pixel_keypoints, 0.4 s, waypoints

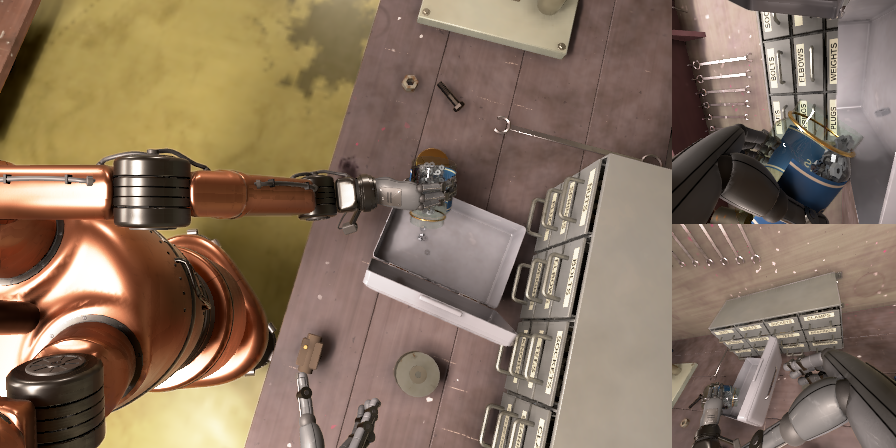R 3 200 605, 15 -79 60, 84 43 34, 81, tips 13 -10 103, 18 89 104, 3 90 105, -11 90 102. L 175 -69 934, 73 -37 58, -68 -32 66, 73, tips 14 6 104, 17 -80 105, 3 -80 106, -10 -81 102. Camera 1015, -1 -19 -98

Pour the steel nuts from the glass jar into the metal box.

R484891500 L548499506580439481612469497t500464501i500520501m500509500r500506501
